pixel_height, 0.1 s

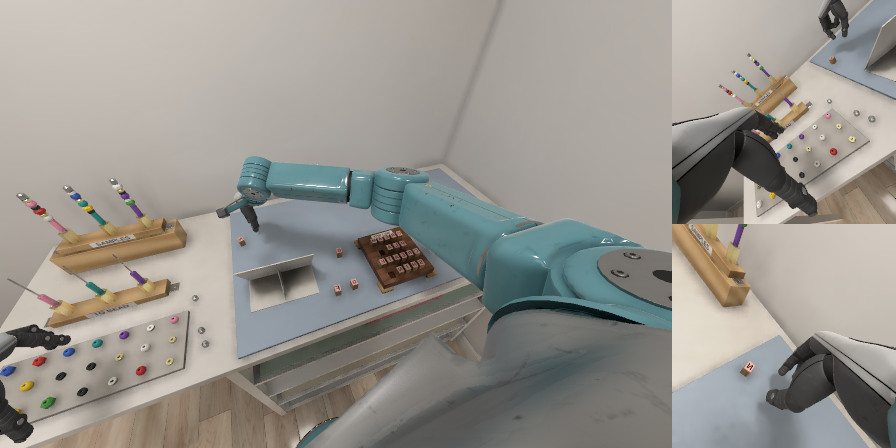R -238 460 463, -2 100 -4, -59 2 81, 15, tips 15 25 125, 15 68 126, 7 44 74. L -421 391 73, 0 100 -1, 40 0 -92, 96, tips 15 12 123, 21 -106 124, 4 -106 125. Base. Head -35 45. Camera 551, 0 71 71, 100 0 0

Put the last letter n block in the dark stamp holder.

R241224085504495499501t500500500i500500500m500500500 L040380160500500500500 E501500
